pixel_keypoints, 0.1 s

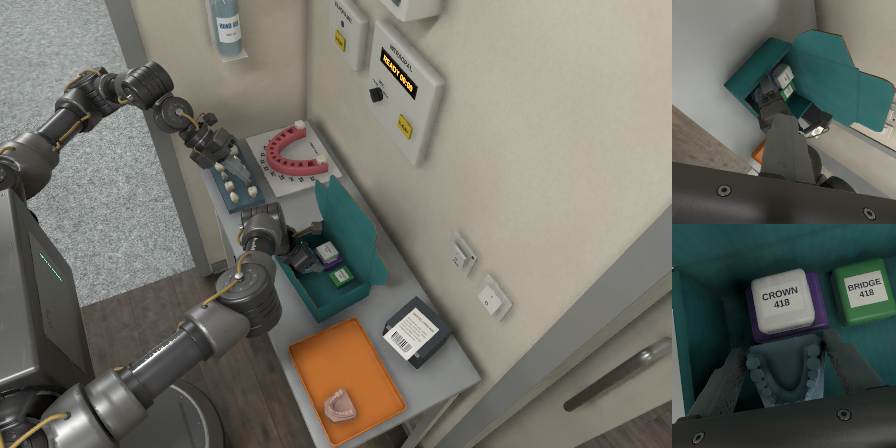R -65 88 1278, 39 29 87, 54 70 -48, 71. L -222 -119 1160, 66 58 48, 71 -27 -65, 0. Base. Camera 1122, 5 -59 -80

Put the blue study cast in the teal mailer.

R453537510467536508483570511 L369376500 B500500500
